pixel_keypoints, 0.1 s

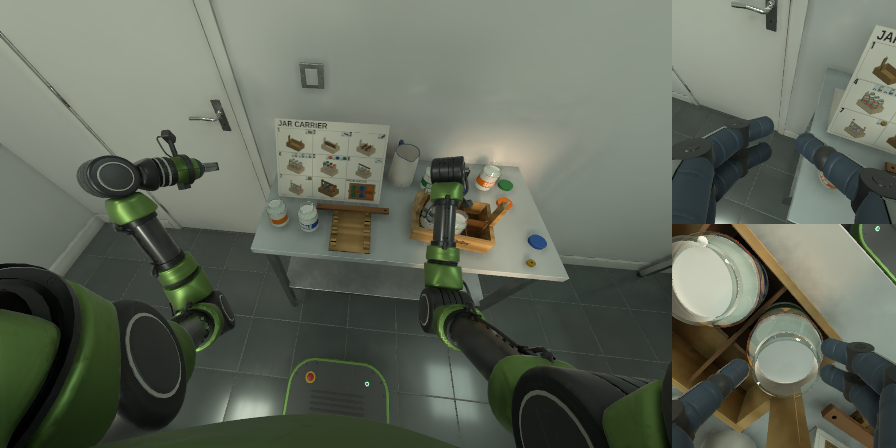R 340 -43 838, -1 57 82, -77 52 -37, 57, tips 0 -37 145, 12 37 146, -12 36 146. L -361 -150 658, -12 -26 96, 99 -13 9, 18, tips 0 18 145, 12 -17 147, -12 -17 147. Base. Head 6 55. Camera 788, 0 -57 -82

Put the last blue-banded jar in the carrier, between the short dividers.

R611443499605471501589489497t500496500i500504500m500503500 L344419499373414499358417499t500500500m500500500 B500500500
